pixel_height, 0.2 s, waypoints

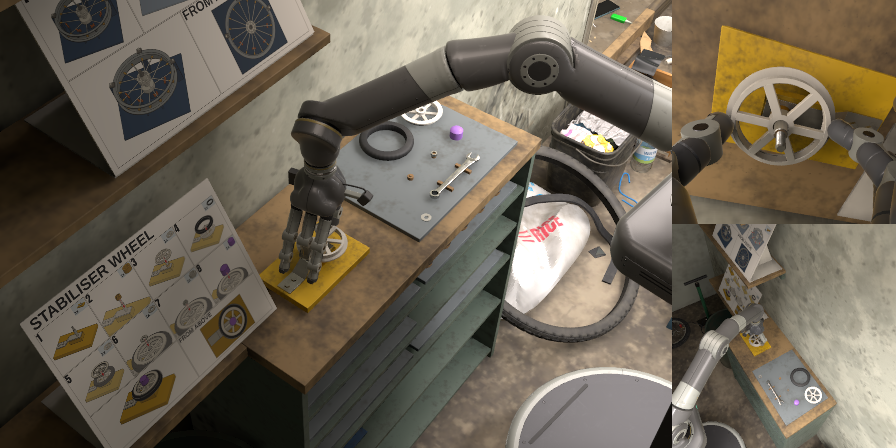R -30 1347 1240, 0 100 -2, -43 -2 -90, 83, tips 0 -57 176, 30 99 175, 0 49 178, -30 99 175. Camera 1424, 0 73 69, 100 0 0

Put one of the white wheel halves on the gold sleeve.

R320234079500500500485t500503500i500500500m500496500r500500500
